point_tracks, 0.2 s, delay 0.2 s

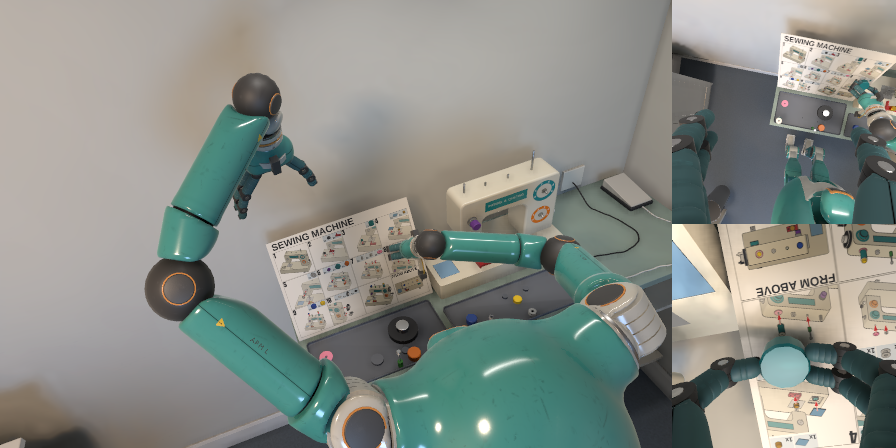R 205 73 1369, -9 10 99, -98 20 -10, 36, tips 0 -27 129, 12 25 130, -12 26 131. L -114 -57 911, 2 57 82, 89 -38 24, 126, tips 0 75 145, 12 -74 147, -12 -74 147. Base. Camera 1136, -17 -74 -65
0: (417.1, 246.1, 1.250)
1: (415.8, 246.5, 1.372)
2: (397.0, 250.4, 1.366)
3: (0.000, -0.027, 0.129)
4: (0.012, 0.025, 0.130)
5: (-0.012, 0.026, 0.131)
10: (266.4, 149.5, 0.812)
11: (309.9, 179.2, 0.929)
12: (239.3, 207.4, 0.894)
13: (0.000, 0.075, 0.145)
14: (0.012, -0.074, 0.147)
15: (-0.012, -0.074, 0.147)
base: (0.000, 0.000, 0.000)

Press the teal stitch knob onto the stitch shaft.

0: (417.7, 246.2, 1.250)
1: (413.9, 247.0, 1.371)
2: (400.0, 249.9, 1.366)
3: (0.000, -0.020, 0.126)
4: (0.012, 0.019, 0.128)
5: (-0.012, 0.020, 0.128)
10: (267.5, 149.1, 0.811)
11: (310.8, 179.0, 0.928)
12: (240.1, 207.1, 0.893)
base: (-0.018, -0.035, 0.000)
